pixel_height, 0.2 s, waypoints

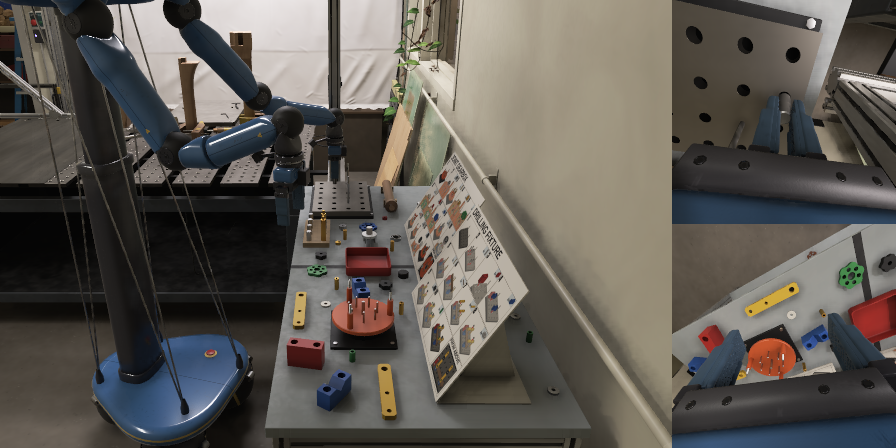R -111 541 1267, 0 100 0, 28 0 96, 94. L -7 730 2084, 0 100 0, 0 0 100, 15. Base. Camera 798, 0 41 91, 100 0 0

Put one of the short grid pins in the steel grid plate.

R290211257 L334176058500500500486
